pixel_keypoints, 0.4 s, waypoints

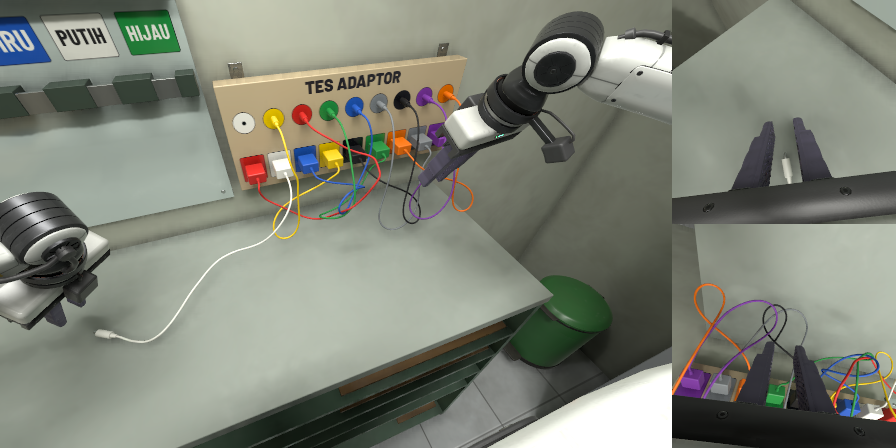R 182 -90 542, -22 35 91, -88 32 -34, 26. L -450 142 482, -52 53 67, 23 -66 71, 26. Base. Head -22 43. Camera 495, 0 -73 -68

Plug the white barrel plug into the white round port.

L258607523270630513249668513 B500500500 E500500
